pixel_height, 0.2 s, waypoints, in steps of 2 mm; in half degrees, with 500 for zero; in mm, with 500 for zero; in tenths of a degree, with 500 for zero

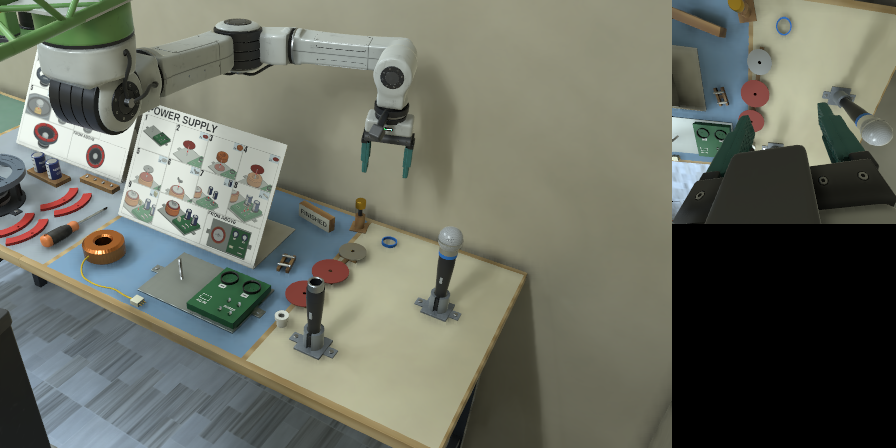R 140 684 1196, 1 100 6, 98 0 -19, 76. Base. Camera 1808, 3 57 82, 100 -5 0

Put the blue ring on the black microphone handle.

R388188519514478499484 B500500500
